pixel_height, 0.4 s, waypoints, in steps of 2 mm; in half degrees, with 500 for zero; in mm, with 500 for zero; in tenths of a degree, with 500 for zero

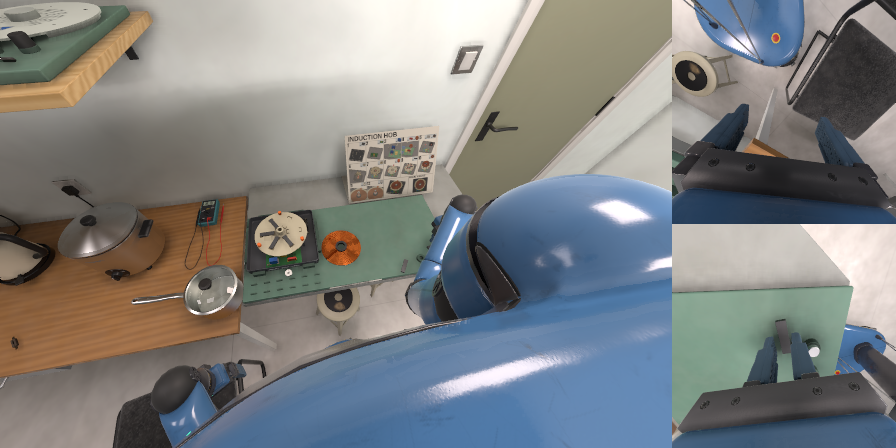R 396 768 445, 0 100 -1, 32 0 -95, 23. L -307 759 -14, 0 100 0, -79 0 -62, 94. Base. Camera 1620, 0 82 57, 100 0 0

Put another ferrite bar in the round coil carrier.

R433244416500500500500 L223385430 B500500500
